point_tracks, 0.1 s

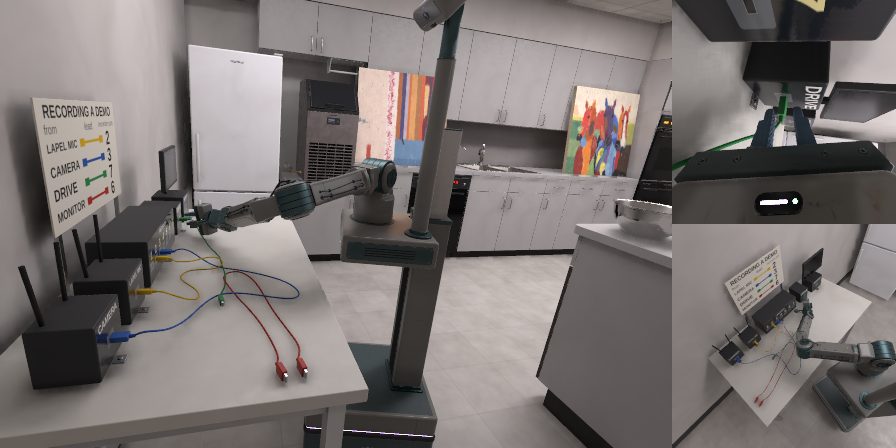R -559 -20 1305, -85 -2 53, -14 -96 -26, 24. Base. Camera 470, 8 -95 -29
0: (209.0, 218.2, 1.242)
1: (189.9, 223.3, 1.311)
2: (187.0, 212.3, 1.299)
base: (0.000, 0.000, 0.000)

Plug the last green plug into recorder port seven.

0: (216.2, 211.0, 1.223)
1: (195.5, 218.0, 1.288)
2: (193.5, 206.4, 1.281)
